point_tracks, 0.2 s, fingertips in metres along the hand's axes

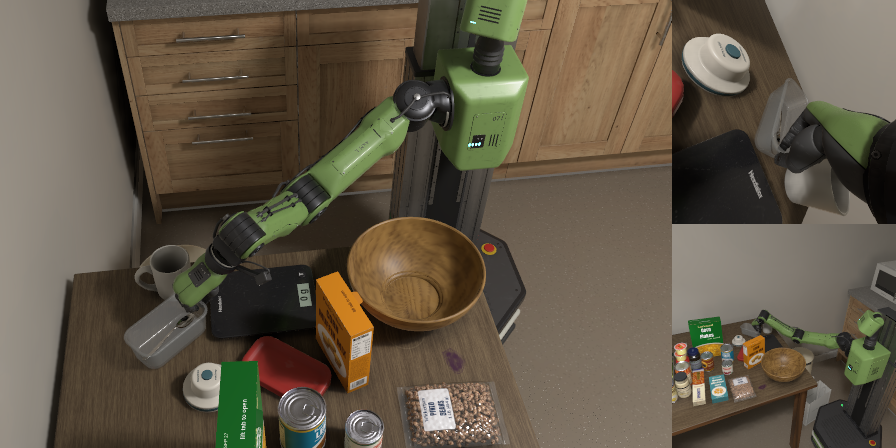R -277 163 1499, -15 43 89, -82 45 -36, 0, tips 15 38 124, 17 53 125, 6 44 63, -10 42 56. Camera 1255, 2 -69 -72
0: (195.9, 282.7, 1.392)
1: (201.1, 301.6, 1.502)
2: (192.3, 306.5, 1.495)
3 thumb: (0.015, 0.038, 0.124)
4 index: (0.017, 0.053, 0.125)
5 middle: (0.006, 0.044, 0.063)
6 ring: (-0.010, 0.042, 0.056)

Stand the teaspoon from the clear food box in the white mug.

0: (195.8, 281.8, 1.394)
1: (201.7, 301.0, 1.504)
2: (192.8, 305.7, 1.497)
3 thumb: (0.017, 0.053, 0.118)
4 index: (0.019, 0.037, 0.118)
